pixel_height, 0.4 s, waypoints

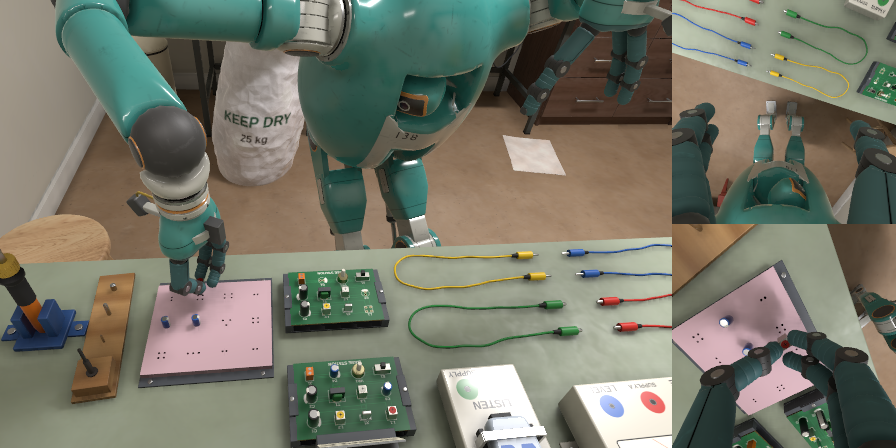R -154 494 409, 0 100 7, 33 -6 94, 1, tips 0 -10 145, 12 11 147, -12 6 145. L 326 250 536, 0 100 0, -93 0 -37, 126, tips 0 75 145, 12 -74 147, -12 -74 147. Camera 547, 4 68 74, 100 -7 0

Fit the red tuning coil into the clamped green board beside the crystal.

R249274075500501500499t500503498i500494498m500500500 L577095297
